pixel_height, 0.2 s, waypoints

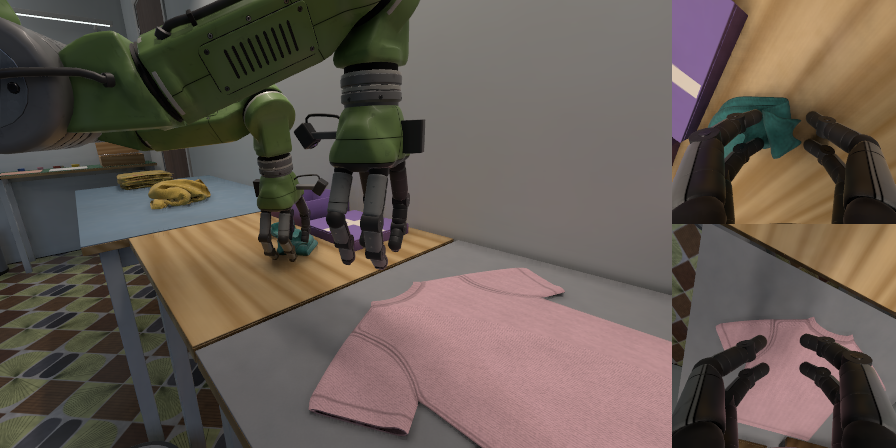R 36 129 344, 0 100 1, 44 -1 90, 36, tips 18 -26 146, 18 26 147, -18 26 146, -18 -26 146. L -100 217 600, 5 98 17, -28 18 -94, 48, tips 18 32 147, 18 -32 147, -18 -32 147, -18 32 146. Base. Camera 241, -1 28 96, 100 4 0

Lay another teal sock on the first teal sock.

R371245111500500500499t500500500i500500500m500500500r500500500 L289245021502500499491t500495500i500505500m500505500r500495500
